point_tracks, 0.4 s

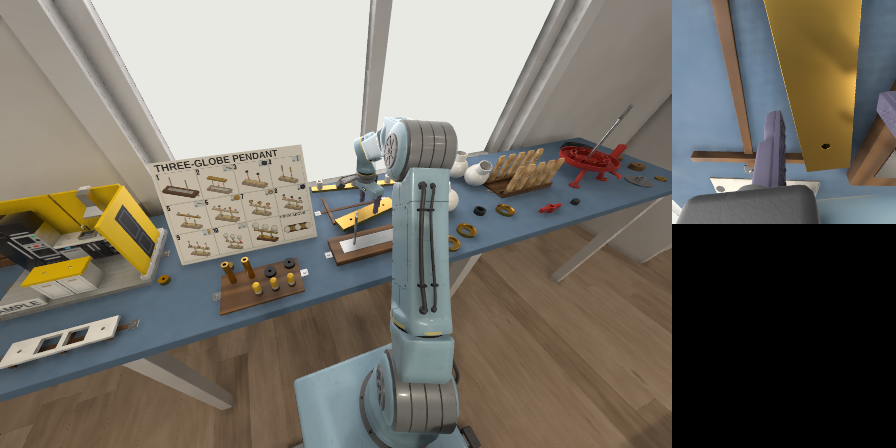R 99 -89 825, 0 72 69, 54 59 -61, 65. Base. Camera 1429, 0 -72 -69
0: (365.3, 169.4, 0.742)
1: (355.2, 192.6, 0.851)
2: (369.4, 204.8, 0.799)
base: (0.000, 0.000, 0.000)

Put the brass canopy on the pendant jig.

0: (364.9, 169.9, 0.744)
1: (354.9, 193.0, 0.853)
2: (369.1, 205.1, 0.802)
